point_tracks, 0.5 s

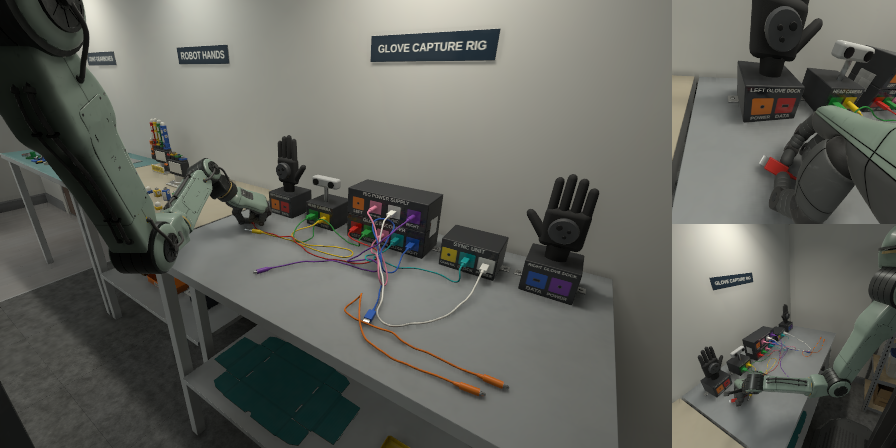R -273 -3 1156, -9 71 70, 96 -12 25, 3, tips 22 39 130, 26 68 131, 8 54 75, -13 52 67. Base. Camera 467, 1 -92 -40
0: (250.9, 194.7, 1.072)
1: (250.2, 222.6, 1.153)
2: (257.0, 221.8, 1.159)
3: (0.022, 0.039, 0.130)
4: (0.026, 0.068, 0.131)
5: (0.008, 0.054, 0.075)
6: (-0.013, 0.052, 0.067)
base: (0.000, 0.000, 0.000)

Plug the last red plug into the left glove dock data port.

0: (250.9, 194.9, 1.073)
1: (248.8, 222.9, 1.152)
2: (258.4, 221.8, 1.160)
3: (0.022, 0.032, 0.130)
4: (0.024, 0.077, 0.130)
5: (0.008, 0.053, 0.078)
6: (-0.014, 0.051, 0.070)
